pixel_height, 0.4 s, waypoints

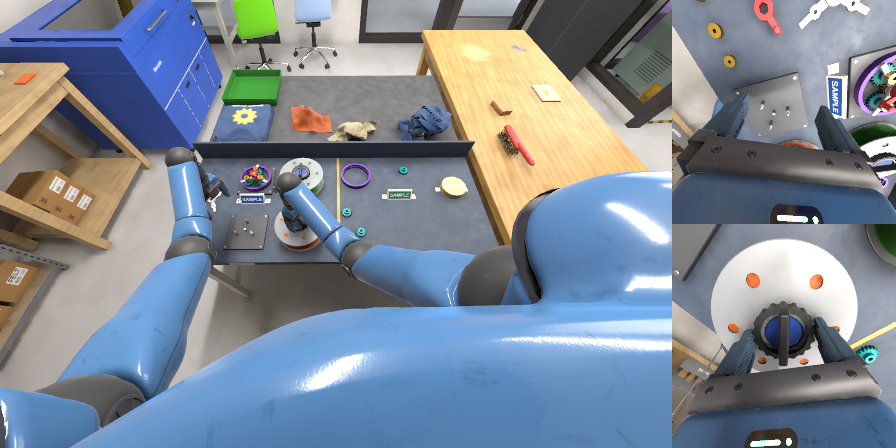R -147 768 437, -1 100 0, 49 1 87, 81. L -448 704 474, 0 100 0, 42 0 91, 94. Base. Camera 852, 0 88 48, 100 0 0

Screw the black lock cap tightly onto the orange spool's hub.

R298219085500511500512 L216203149 B500500500
